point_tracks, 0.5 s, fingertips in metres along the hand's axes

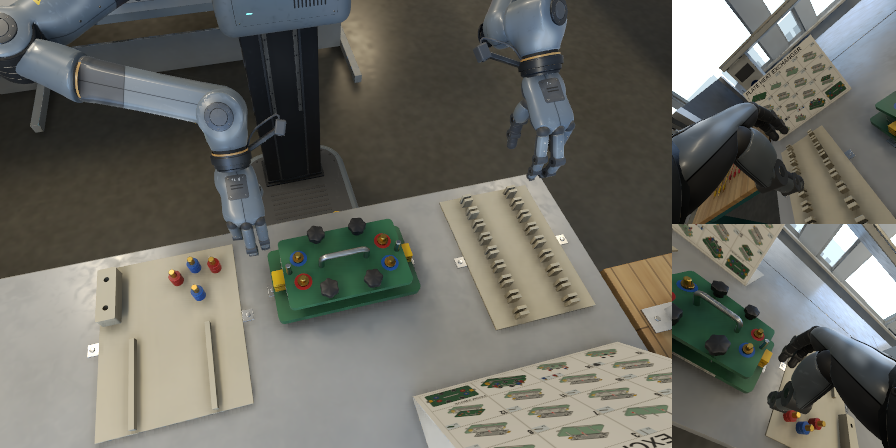R -146 10 774, -2 51 86, 20 85 -49, 49, tips 16 15 124, 27 80 125, 6 81 124, -13 40 67. L 333 -119 736, 3 66 75, -25 -72 64, 67, tips 16 -5 124, 27 -88 125, 6 -88 125, -13 -40 67. Base. Camera 803, 2 -52 -86
0: (245.8, 191.4, 0.671)
1: (254.6, 213.0, 0.792)
2: (258.4, 244.8, 0.757)
3 thumb: (0.016, 0.015, 0.124)
4 index: (0.027, 0.080, 0.125)
5 middle: (0.006, 0.081, 0.124)
6 ring: (-0.013, 0.040, 0.067)
10: (548.4, 94.7, 0.645)
11: (511.3, 140.5, 0.764)
12: (537.9, 171.2, 0.708)
13 thumb: (0.016, -0.005, 0.124)
14 index: (0.027, -0.088, 0.125)
15 middle: (0.006, -0.088, 0.125)
16 ring: (-0.013, -0.040, 0.067)
base: (0.000, 0.000, 0.000)

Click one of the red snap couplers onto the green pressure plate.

0: (196.6, 215.2, 0.702)
1: (214.1, 234.8, 0.820)
2: (211.5, 261.4, 0.790)
3 thumb: (0.017, 0.021, 0.123)
4 index: (0.026, 0.072, 0.124)
5 middle: (0.006, 0.073, 0.124)
6 ring: (-0.013, 0.040, 0.066)
10: (548.5, 94.7, 0.645)
11: (511.3, 140.4, 0.764)
12: (537.9, 171.1, 0.708)
13 thumb: (0.017, -0.005, 0.124)
